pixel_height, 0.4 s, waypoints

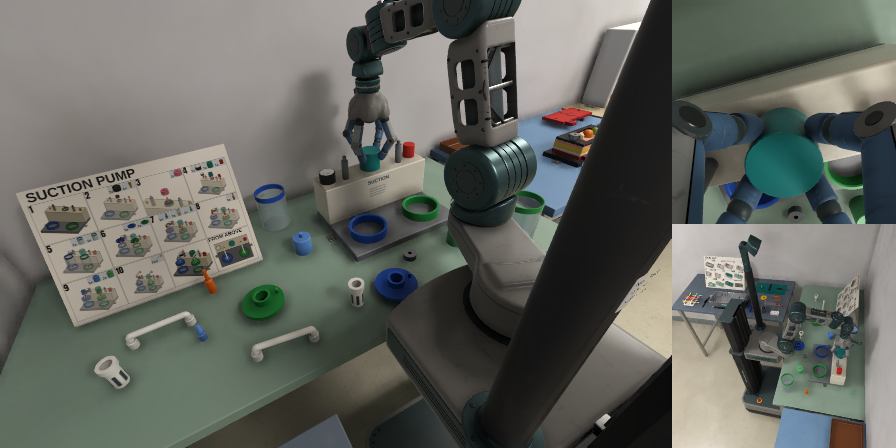R 60 356 808, 0 100 0, 83 0 -55, 51, tips 0 -35 156, 35 0 157, 0 35 157, -35 0 157. Base. Camera 534, -5 59 81, 100 9 0

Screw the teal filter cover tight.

R369151179500496500508t500495500i505500500m500505500r495500500 B500500500
